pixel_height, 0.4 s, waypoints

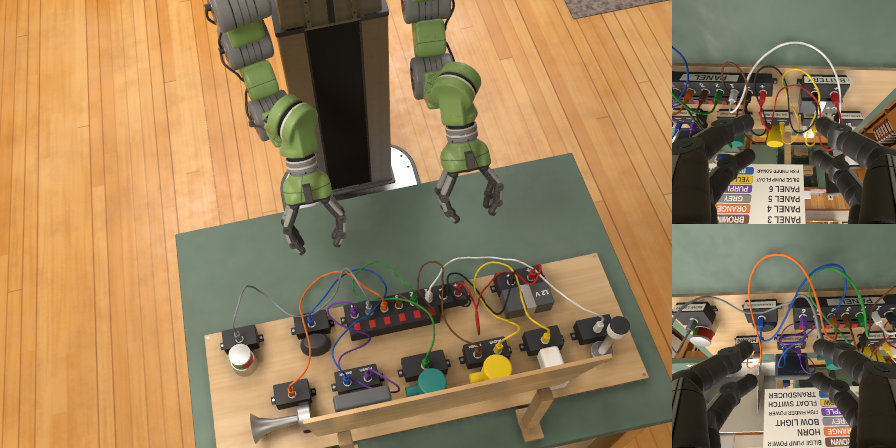R -135 1290 693, 12 79 -60, 98 -1 18, 55, tips 18 -36 147, 18 35 147, -18 36 147, -18 -35 147. L 173 1289 750, 12 80 -59, 98 -1 19, 57, tips 18 37 146, 18 -36 147, -18 -37 147, -18 37 147. Base. Camera 1496, -7 87 49, 100 8 0

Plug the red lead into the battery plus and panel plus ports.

R303241208499500501505t500497500i500503500m500502500r500497500 L464208208499500500503t500501500i500498500m500499500r500501500 B500500500
